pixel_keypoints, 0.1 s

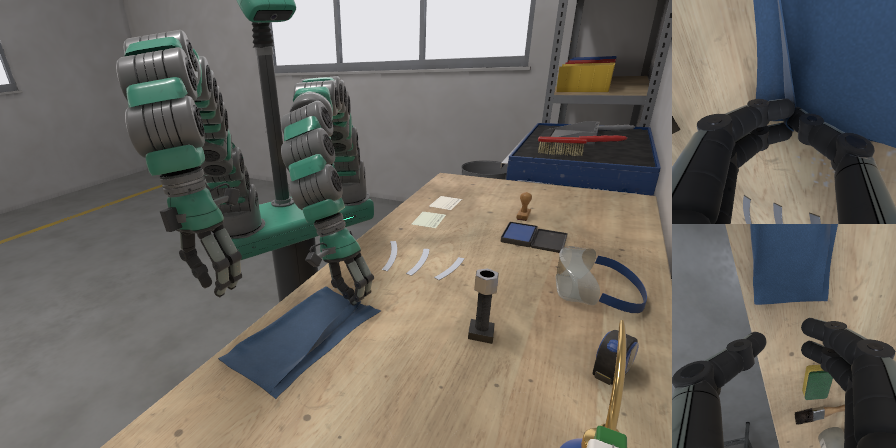R -190 89 634, 18 93 32, 79 6 -61, 31, tips 0 -25 145, 12 23 147, -12 23 147. L 43 152 825, 34 93 12, -65 14 75, 0, tips 0 10 146, 12 0 139, -12 0 139. Camera 1400, -6 -91 -41

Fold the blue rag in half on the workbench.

R356476500368580502390587498t500500500i500500500m500500500 L499518490516600493524600488t500498499i500504498m500504498
